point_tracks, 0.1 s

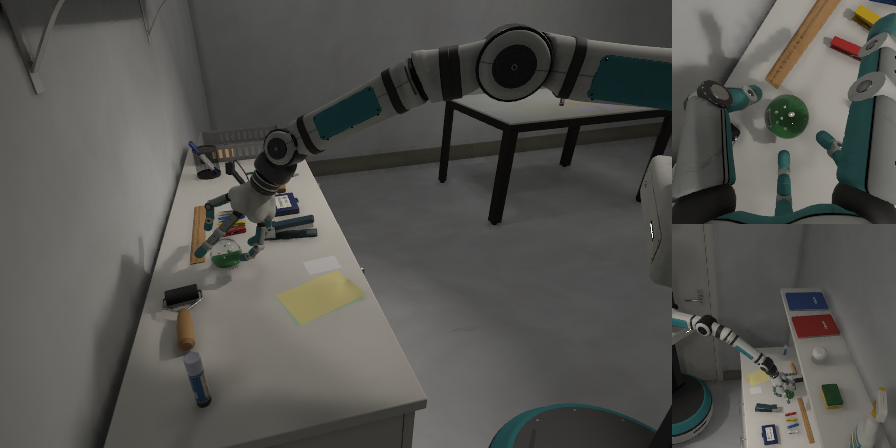R -231 31 878, -54 71 44, 84 51 21, 89, tips 0 -53 146, 112 -36 130, 31 43 146, -31 42 147, -111 -36 131. Camera 1309, -3 -88 -48
0: (254.9, 196.5, 0.825)
1: (207.9, 224.4, 0.867)
2: (252.0, 249.2, 0.889)
3: (0.000, -0.053, 0.146)
4: (0.112, -0.036, 0.130)
5: (0.031, 0.043, 0.146)
6: (-0.031, 0.042, 0.147)
7: (-0.111, -0.036, 0.131)

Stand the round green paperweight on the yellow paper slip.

0: (253.3, 204.7, 0.834)
1: (206.6, 231.7, 0.876)
2: (250.4, 256.3, 0.898)
4: (0.114, -0.037, 0.128)
6: (-0.030, 0.042, 0.147)
7: (-0.113, -0.037, 0.129)
